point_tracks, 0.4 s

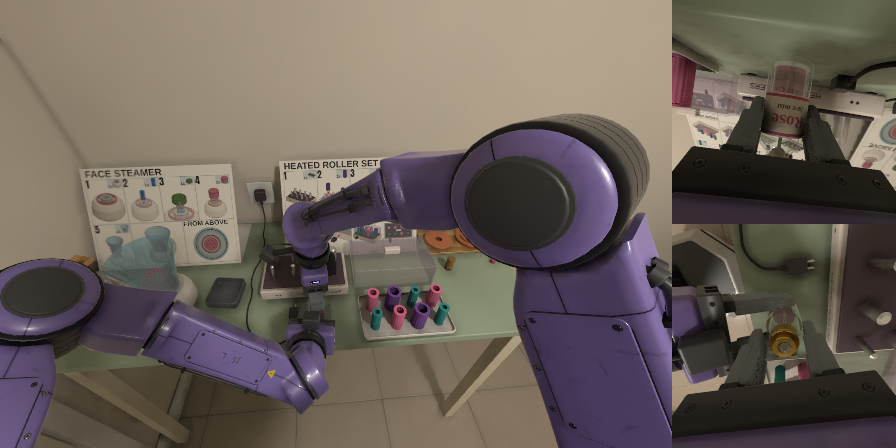R -47 161 591, 0 77 64, -16 -63 76, 42. L -46 208 626, 5 -20 98, -100 -3 4, 45. Base. Camera 617, 0 -77 -64
0: (311.4, 257.6, 0.515)
1: (315.7, 306.2, 0.567)
2: (312.9, 283.1, 0.615)
10: (308.6, 342.2, 0.509)
11: (302.4, 309.2, 0.627)
12: (329.4, 310.5, 0.625)
base: (0.000, 0.000, 0.000)

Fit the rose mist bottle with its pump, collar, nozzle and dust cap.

0: (311.4, 257.6, 0.515)
1: (326.5, 299.7, 0.580)
2: (302.7, 289.0, 0.602)
10: (308.7, 342.1, 0.509)
11: (304.5, 309.2, 0.627)
12: (327.4, 310.3, 0.625)
